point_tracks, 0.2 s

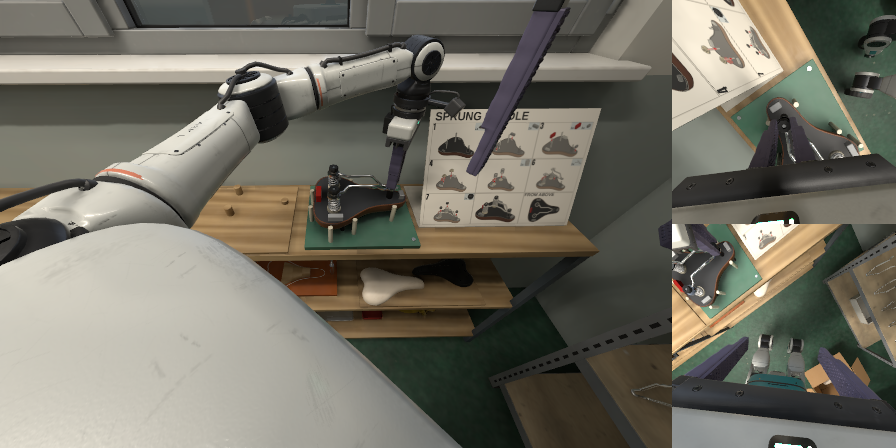R 194 -30 189, 0 69 73, 75 48 -46, 128. L 149 -113 583, 0 69 72, -42 65 -63, 22. Base. Camera 469, 0 -69 -73
0: (761.0, -23.2, 0.102)
1: (474.6, 157.1, 0.223)
2: (694.6, 231.7, 0.155)
10: (402.4, 134.4, 0.496)
11: (390.2, 183.8, 0.570)
12: (394.4, 175.2, 0.596)
base: (0.000, 0.000, 0.000)

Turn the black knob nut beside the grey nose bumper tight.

0: (761.2, -24.7, 0.102)
1: (474.3, 156.8, 0.223)
2: (694.7, 231.3, 0.155)
10: (401.6, 134.3, 0.496)
11: (385.4, 183.4, 0.571)
12: (397.5, 175.3, 0.595)
